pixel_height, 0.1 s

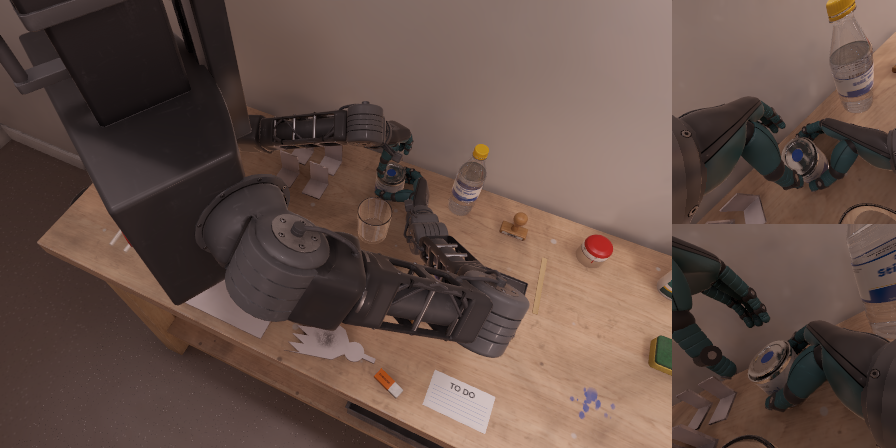R 143 942 731, -66 40 64, 69 -1 72, 74, tips 15 2 125, 21 91 126, 4 91 126, -12 89 122. L 139 862 733, 1 100 2, -64 2 -77, 81, tips 15 1 124, 21 -95 126, 4 -95 125, -12 -96 122. Base. Camera 979, 0 84 54, 100 0 0

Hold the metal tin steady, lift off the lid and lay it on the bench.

R389181035500500500494t500502500i500498500m500495500r500495500 L392160117500500500501t500500500i500499500m500500500r500500500 B500500500
